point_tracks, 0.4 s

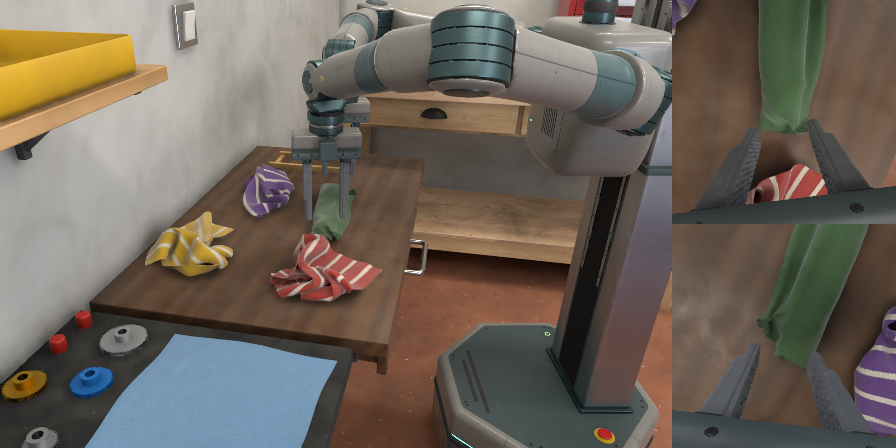R 6 -129 1294, -2 89 45, -99 3 -12, 54. L -21 -24 1084, -2 89 45, 99 -4 11, 55. Base. Camera 1333, 1 -89 -45
0: (338.8, 118.5, 1.240)
1: (353.0, 167.9, 1.298)
2: (322.0, 168.6, 1.290)
10: (324.9, 153.5, 1.030)
11: (343.2, 210.4, 1.088)
12: (305.7, 211.7, 1.080)
base: (0.000, 0.000, 0.000)

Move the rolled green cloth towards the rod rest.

0: (335.3, 117.7, 1.242)
1: (352.3, 168.0, 1.293)
2: (317.9, 166.9, 1.299)
10: (322.0, 152.4, 1.032)
11: (343.0, 210.8, 1.083)
12: (301.6, 209.0, 1.089)
